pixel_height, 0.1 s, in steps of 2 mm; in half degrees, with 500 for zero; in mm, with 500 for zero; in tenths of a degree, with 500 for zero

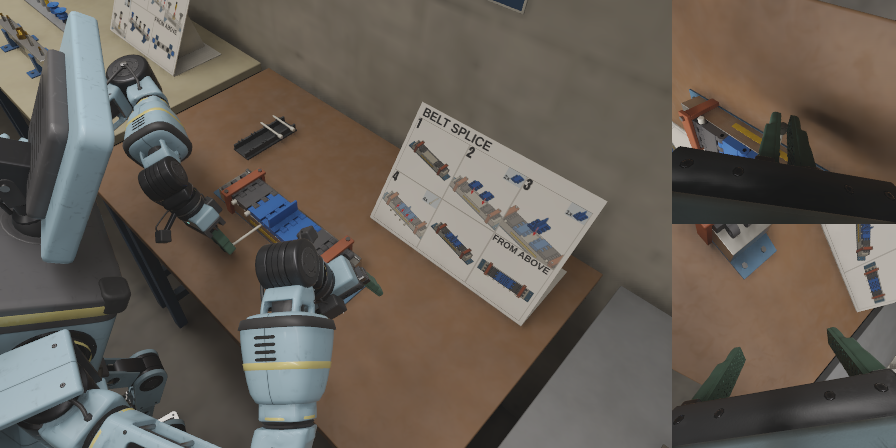R 22 749 448, 44 87 21, 83 -49 28, 100. L -242 853 658, 46 88 -12, -63 42 65, 9. Base. Camera 1789, 0 76 65, 100 0 0

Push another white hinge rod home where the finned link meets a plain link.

R349304520 L228245468500500500491 B500500500
